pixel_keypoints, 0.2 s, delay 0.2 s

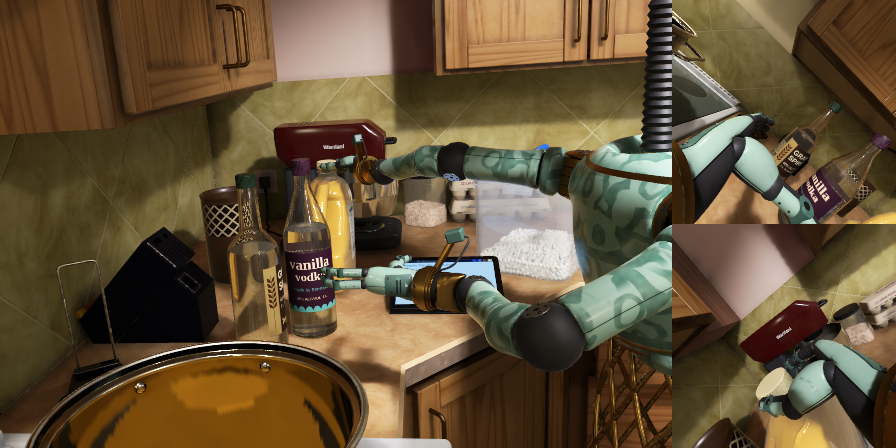R -15 -142 1515, -89 4 45, 42 -26 87, 26, tips 15 12 105, 14 63 105, 5 37 53. L 45 64 1013, -34 -22 91, 94 -15 31, 81, tips 13 31 89, 18 -110 90, 4 -110 91. Camera 1448, -7 -96 -26

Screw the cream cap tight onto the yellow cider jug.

R540400501489410498498404502t500495499i500505500m500499501 L557593501554550501497566501t500500500i500500499m500500501
